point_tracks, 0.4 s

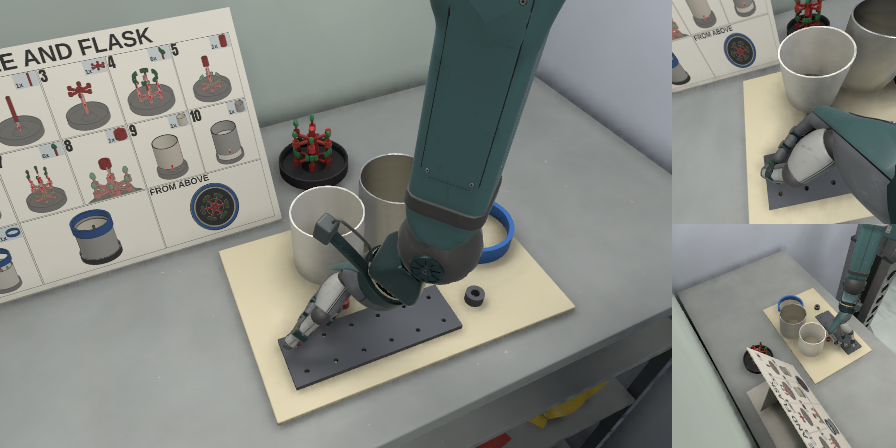R -42 128 642, -65 72 24, 10 -23 97, 4, tips 21 21 125, 20 38 112, 5 40 64. Base. Camera 573, -1 -70 -72
0: (367.2, 259.8, 0.613)
1: (298.5, 334.5, 0.630)
2: (301.7, 326.1, 0.653)
3: (0.021, 0.021, 0.125)
4: (0.020, 0.038, 0.112)
5: (0.005, 0.040, 0.064)
base: (0.000, 0.000, 0.000)

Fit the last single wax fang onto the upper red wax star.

0: (372.8, 265.5, 0.616)
1: (297.9, 334.4, 0.631)
2: (299.7, 325.2, 0.653)
4: (0.020, 0.038, 0.113)
5: (0.006, 0.041, 0.063)
